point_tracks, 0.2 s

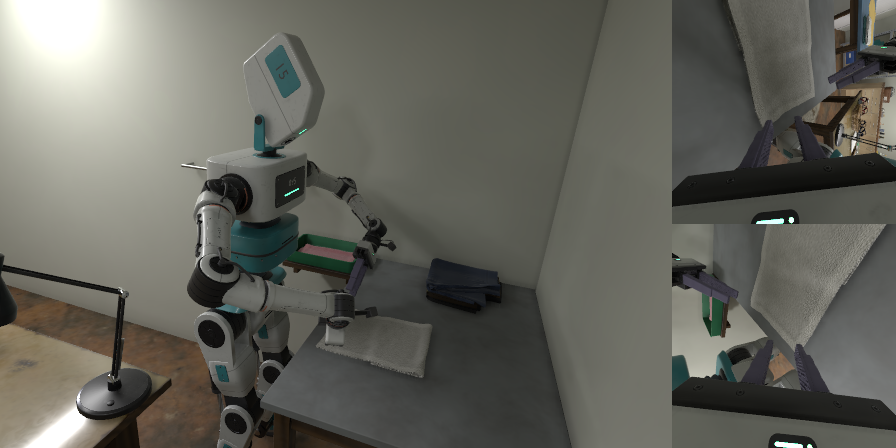R -15 306 1176, -11 43 90, -6 90 -43, 40. L 55 229 1418, -38 83 -41, -23 -52 -82, 40. Base. Camera 751, 6 -94 -32
0: (334.2, 319.9, 1.068)
1: (330.5, 318.3, 1.189)
2: (329.2, 339.4, 1.163)
10: (362.9, 259.0, 1.468)
11: (348.9, 285.4, 1.394)
12: (352.4, 292.0, 1.443)
base: (0.000, 0.000, 0.000)

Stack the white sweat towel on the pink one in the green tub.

0: (340.3, 314.9, 1.065)
1: (333.1, 316.7, 1.183)
2: (334.2, 337.6, 1.154)
10: (364.9, 257.5, 1.462)
11: (351.0, 283.8, 1.388)
12: (354.4, 290.5, 1.438)
